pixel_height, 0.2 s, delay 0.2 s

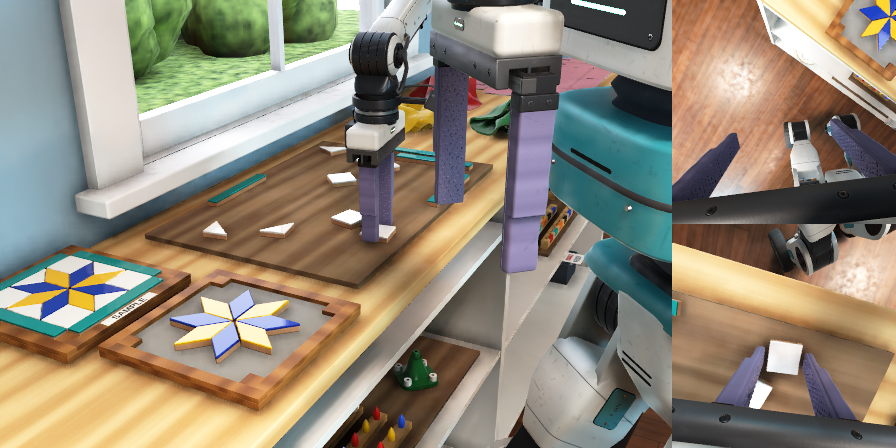R 53 455 1073, 0 100 0, -37 0 -93, 54. L 109 233 559, 0 100 0, -22 0 97, 128. Base. Camera 485, -1 39 92, 100 2 0

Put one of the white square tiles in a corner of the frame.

R376224030500500500481 L479217252 B500500500
